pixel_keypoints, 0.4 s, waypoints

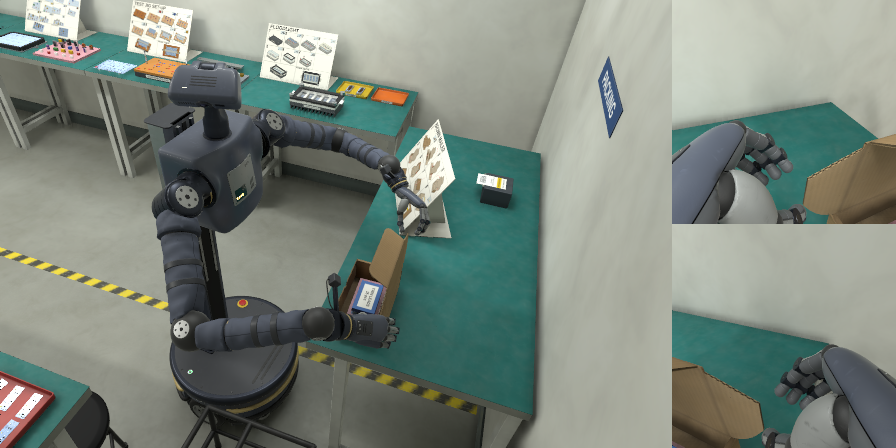R 108 254 1209, 23 22 95, 97 6 -25, 33, tips 15 24 124, 21 71 125, 4 72 125, -13 72 121, -27 75 109. L 233 18 1498, -16 99 0, -92 -15 36, 33, tips 15 -24 124, 21 -72 125, 4 -73 125, -13 -72 122, -28 -75 109. Base. Camera 1956, 5 -76 -65

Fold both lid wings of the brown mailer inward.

R536648502530644503553653503t500499500i500500500m500499500l500500500 L579454500562507500581513502t500501500i500500500m500501500l500500500 B500500500
